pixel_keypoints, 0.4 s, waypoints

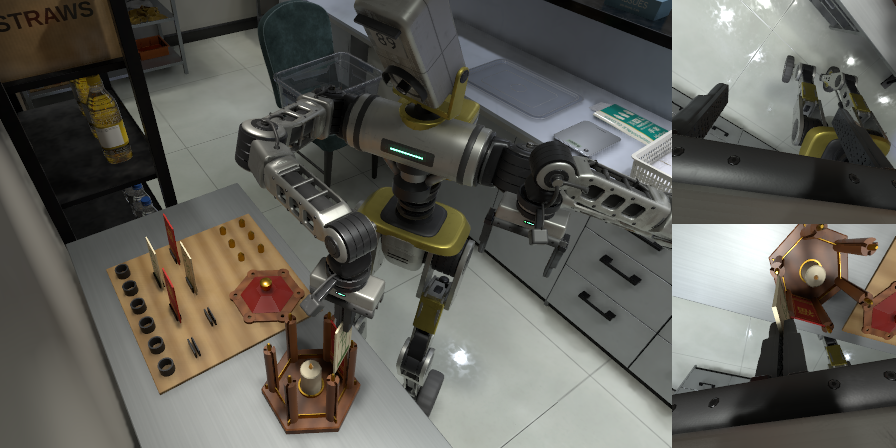R 15 170 843, -3 72 69, -89 -33 31, 2. L 330 61 902, -3 72 69, -88 -35 33, 110. Base. Camera 1010, 3 -72 -69

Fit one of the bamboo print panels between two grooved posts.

R510589516511657515503651513 L696476500 B500500500
